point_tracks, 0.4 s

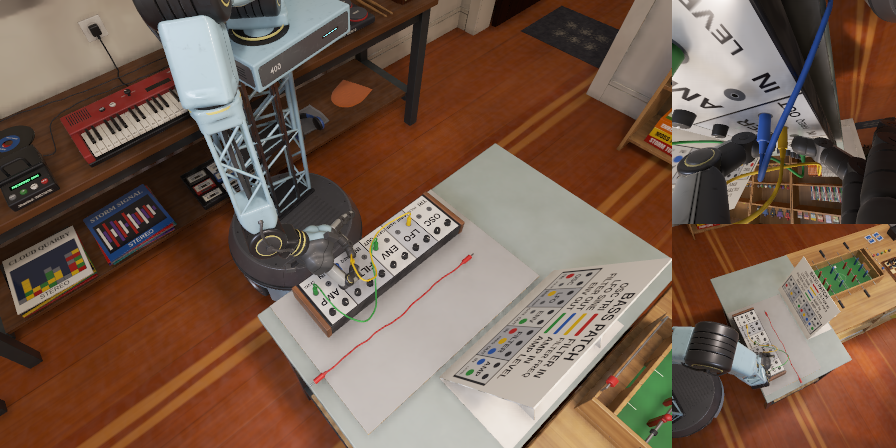R 47 94 1046, 71 27 65, -18 -82 54, 18, tips 0 -22 158, 30 121 160, 0 19 160, -30 123 158. Base. Camera 1787, -6 -57 -82
0: (318.5, 249.5, 0.969)
1: (355.4, 267.3, 1.036)
2: (352.4, 254.2, 1.057)
3: (0.000, -0.022, 0.158)
4: (0.030, 0.121, 0.160)
5: (0.000, 0.019, 0.160)
6: (-0.030, 0.123, 0.158)
base: (0.000, 0.000, 0.000)

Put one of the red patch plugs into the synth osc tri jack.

0: (310.4, 240.1, 0.932)
1: (349.1, 259.2, 1.000)
2: (346.1, 245.7, 1.020)
4: (0.030, 0.125, 0.156)
6: (-0.030, 0.124, 0.157)
